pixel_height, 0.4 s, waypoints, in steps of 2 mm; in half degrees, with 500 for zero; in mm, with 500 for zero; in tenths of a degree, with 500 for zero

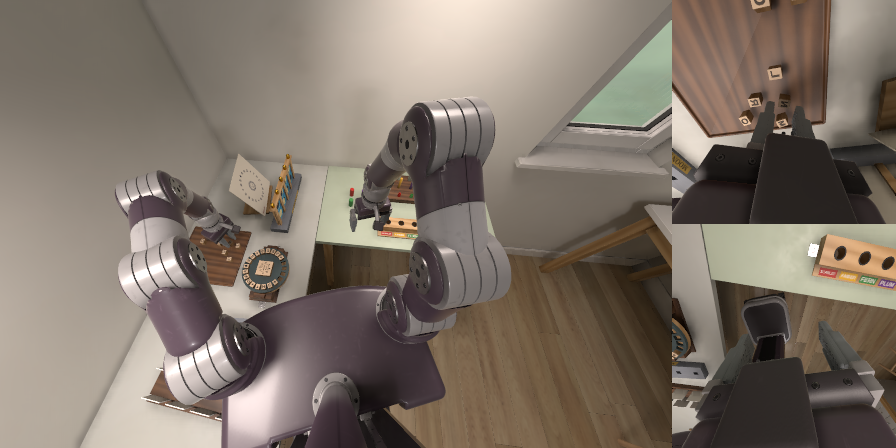R 107 636 384, 0 100 0, 97 0 23, 94. L -424 795 401, 0 100 0, 44 0 90, 27. Base. Camera 1644, 0 86 51, 100 0 0

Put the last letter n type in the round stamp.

R367222504 L230242414500500500500 B500500500
